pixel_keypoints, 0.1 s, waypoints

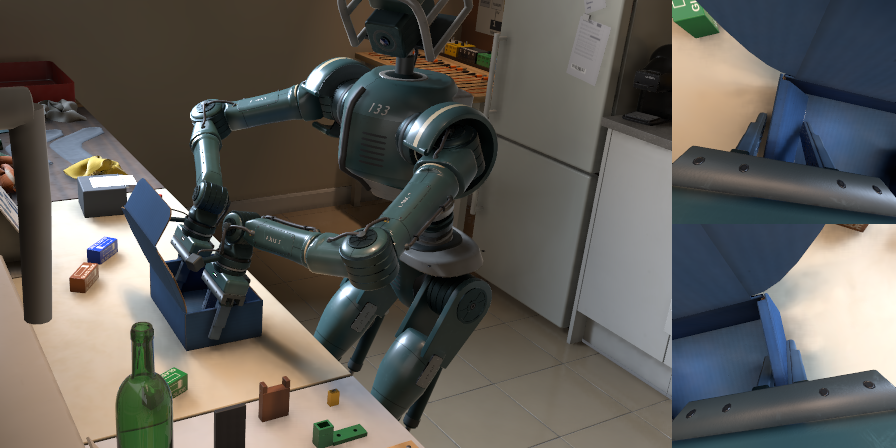R -346 132 1781, -40 90 18, -46 -37 81, 9. L -244 197 1602, -33 91 23, -46 -37 81, 47. Base. Camera 1602, 6 -92 -38

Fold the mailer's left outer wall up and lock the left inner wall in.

R362522503341599504338593501 L391580495367654491377673498 B500500500
